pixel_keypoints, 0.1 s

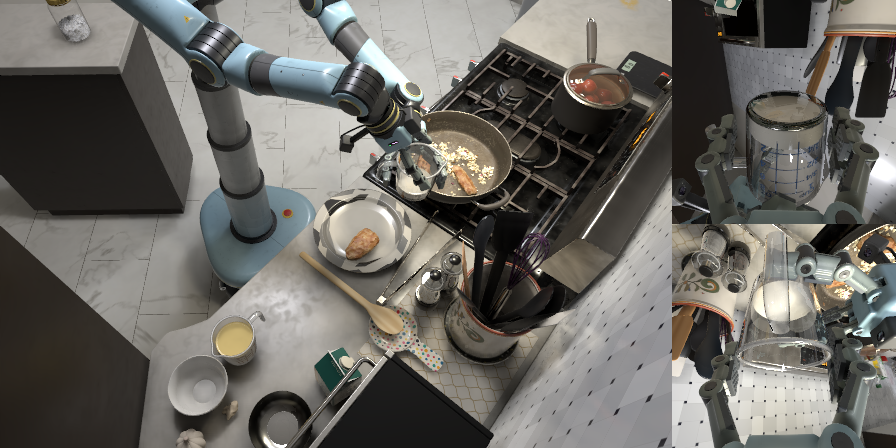R 169 -114 929, 58 44 69, 1 -84 54, 86. L 158 -84 962, 1 85 -53, 100 -1 0, 91. Camera 1036, 0 -53 -85

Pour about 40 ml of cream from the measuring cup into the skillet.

R555356499588440502583382496 L572369501595436501560437501
